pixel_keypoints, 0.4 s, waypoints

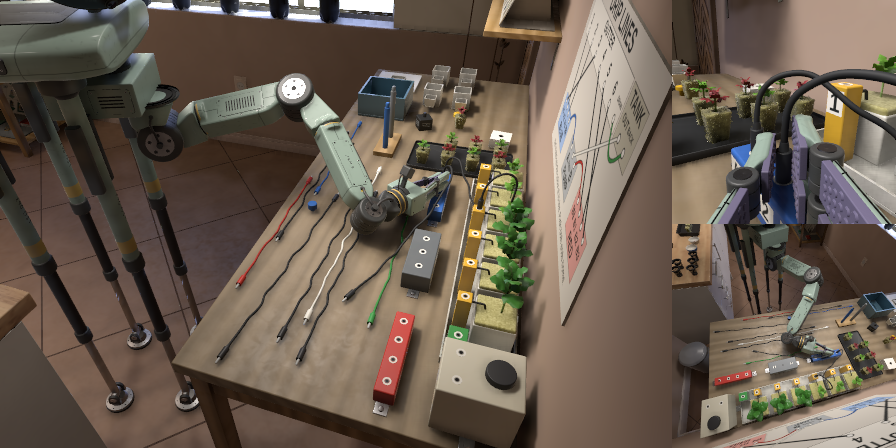R 264 -113 1188, 78 -39 50, 63 47 -62, 11. Base. Camera 724, -1 -78 -63

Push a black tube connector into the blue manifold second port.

R569456500595428504607437498 B500500500
